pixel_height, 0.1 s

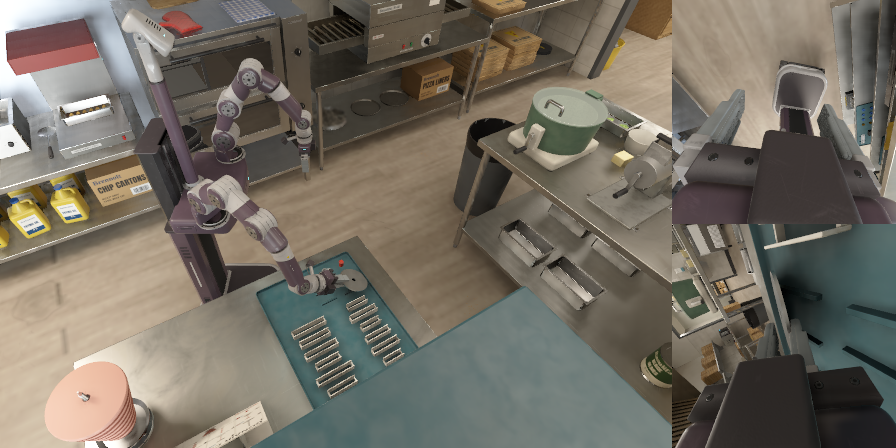R 28 1343 896, 73 53 43, -47 85 -25, 18. L -138 1169 1422, 0 100 0, -1 0 -100, 94. Base. Camera 1398, 0 75 67, 100 0 0

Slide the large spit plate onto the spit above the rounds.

R344279056501500497499 L305161229 B500500500
